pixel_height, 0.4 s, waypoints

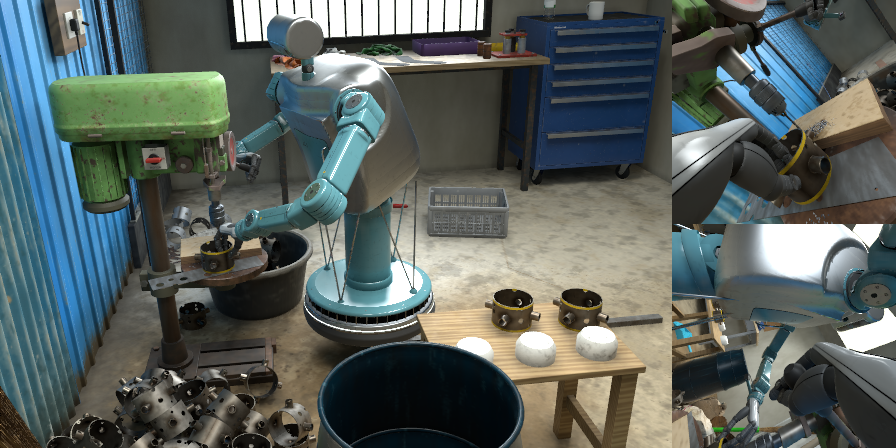R -318 688 2093, -2 51 -86, 60 -68 -42, 0, tips 12 49 121, 22 43 123, 4 54 128. L -368 830 1811, -30 92 23, 71 38 -59, 16, tips 15 -31 125, 21 -63 126, 4 -62 125. Base. Camera 897, -1 38 92, 100 4 0

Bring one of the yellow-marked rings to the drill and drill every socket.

R250178210500499499500t506508497i498494497m500489494 L223254062500528499500t500500500i500501500m500500500 B500500500
